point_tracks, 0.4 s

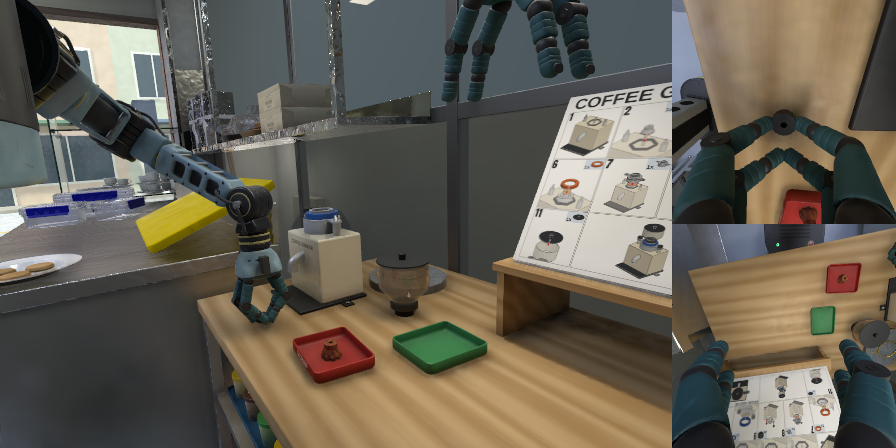R 171 -147 380, 6 98 18, -36 -15 92, 112, tips 19 -66 131, 19 66 131, -19 66 131, -19 -66 131. L -139 179 737, 10 99 11, 85 -14 50, 19, tips 19 17 130, 19 -18 130, -19 -6 126, -19 6 126. Base. Camera 324, -6 -98 -18
0: (507.9, -56.2, 0.358)
1: (565.9, 60.6, 0.319)
2: (461.4, 88.9, 0.440)
3: (0.019, -0.066, 0.131)
4: (0.019, 0.066, 0.131)
5: (-0.019, 0.066, 0.131)
6: (-0.019, -0.066, 0.131)
10: (255.6, 254.5, 0.724)
11: (272.8, 312.3, 0.746)
12: (253.9, 317.6, 0.727)
13: (0.019, 0.017, 0.130)
14: (0.019, -0.018, 0.130)
15: (-0.019, -0.006, 0.126)
16: (-0.019, 0.006, 0.126)
base: (0.000, 0.000, 0.000)

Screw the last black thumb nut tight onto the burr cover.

0: (508.0, -56.7, 0.358)
1: (565.9, 60.3, 0.319)
2: (461.4, 88.6, 0.440)
10: (261.4, 207.3, 0.717)
11: (273.7, 266.9, 0.744)
12: (265.4, 270.3, 0.724)
13: (0.019, 0.005, 0.126)
14: (0.019, 0.002, 0.123)
15: (-0.019, 0.001, 0.124)
16: (-0.019, 0.000, 0.124)
